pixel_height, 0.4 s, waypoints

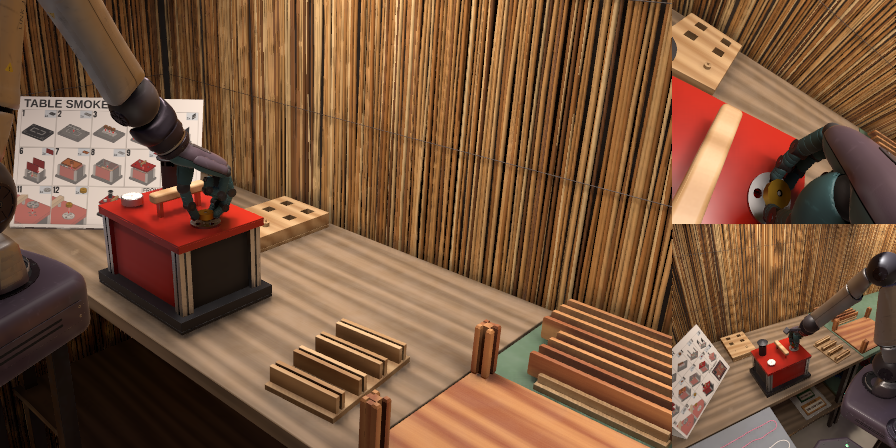R -214 467 1162, 0 100 0, 83 0 56, 20, tips 15 27 124, 24 62 125, 6 63 125, -10 43 56, -22 42 51. Base. Camera 654, 1 39 92, 100 -2 0

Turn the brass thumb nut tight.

R204210186500608501485t502514497i499494498m500494498r500500500l501499501 B500500500
